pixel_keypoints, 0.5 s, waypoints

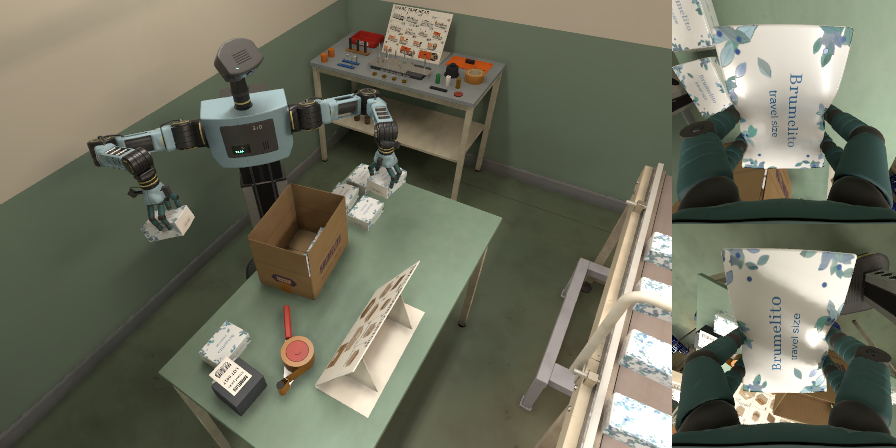R -554 -19 1446, 21 77 60, 10 -63 77, 70, tips 18 -41 131, 19 45 131, -19 46 131, -19 -45 131. L 190 -178 1698, 4 68 73, 78 44 -46, 69, tips 18 41 131, 19 -44 131, -19 -43 131, -19 43 131. Base. Camera 1338, -6 -70 -72

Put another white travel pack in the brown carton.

R317446500329501504338480496t500503500i500494501m500496501r500505500 L523384431531429437515418434t500496500i500506500m500506500r500494500 B500500500
